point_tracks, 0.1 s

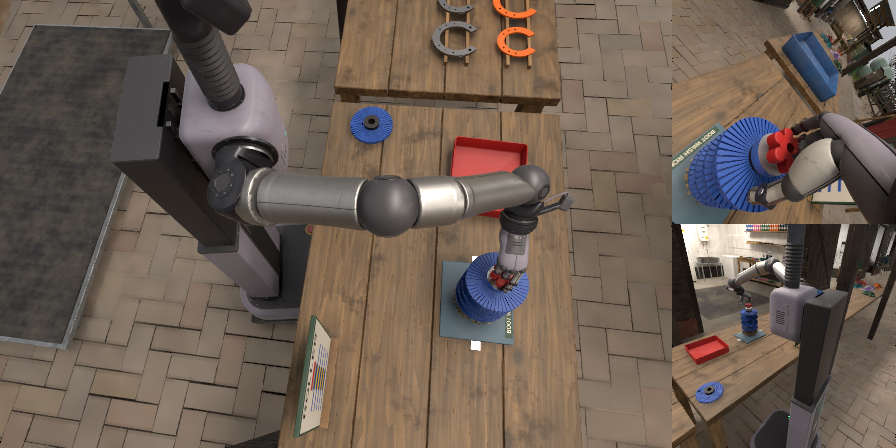R 349 87 887, 8 37 93, -14 92 -36, 52, tips 13 -2 104, 11 87 103, 5 37 63, -8 34 55. Base. Camera 1141, -8 -37 -92
0: (525.3, 246.8, 0.776)
1: (506.3, 248.9, 0.900)
2: (506.4, 282.7, 0.874)
3: (0.013, -0.002, 0.104)
4: (0.011, 0.087, 0.103)
5: (0.005, 0.037, 0.063)
6: (-0.008, 0.034, 0.055)
base: (0.000, 0.000, 0.000)

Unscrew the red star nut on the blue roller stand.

0: (522.1, 254.8, 0.768)
1: (503.6, 256.2, 0.892)
2: (503.5, 289.9, 0.867)
4: (0.013, 0.084, 0.105)
5: (0.005, 0.036, 0.062)
